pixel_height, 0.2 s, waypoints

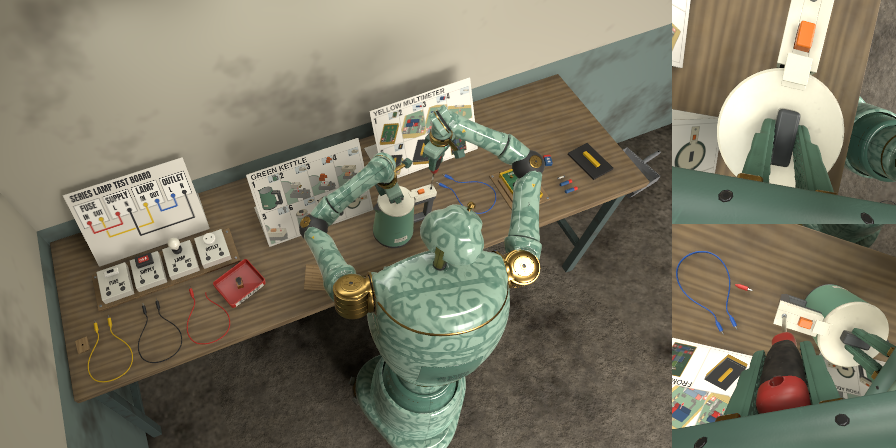R 278 1505 1142, 1 100 1, -64 1 -77, 32. L 156 1636 1099, 29 95 10, 34 -1 -94, 19. Base. Camera 1862, -3 85 52, 100 3 0

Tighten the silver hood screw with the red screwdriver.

R435162355499505501468 L396197224499500500481
